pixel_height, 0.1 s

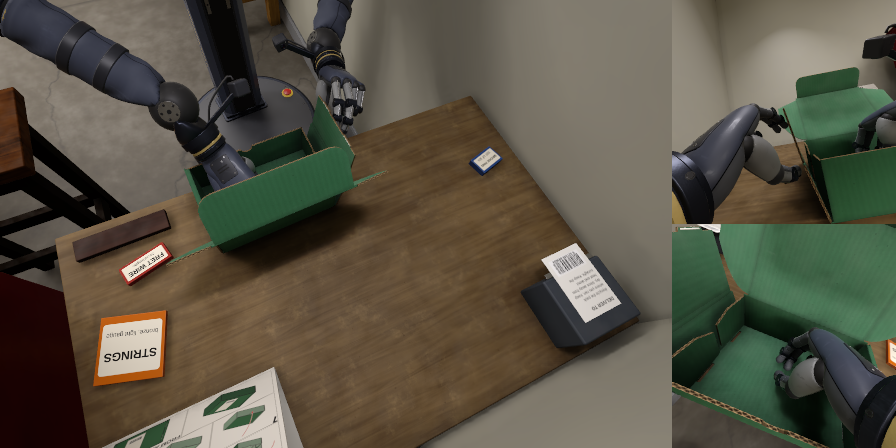R -102 615 322, 36 93 13, 45 -5 -89, 9, tips 16 37 122, 23 64 125, 6 58 121, -10 41 65, -22 39 58. L 17 538 424, -6 43 -90, -40 82 41, 65, tips 15 -7 124, 24 -86 125, 6 -87 125, -10 -40 66, -21 -39 60. Base. Camera 631, 4 92 39, 100 -5 0

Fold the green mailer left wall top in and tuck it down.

R267196004501500501510t499494502i500500500m500506505r500500500l500500500 L322131093504511481501t500501500i500499500m500500500r500500500l500500500 B500500500
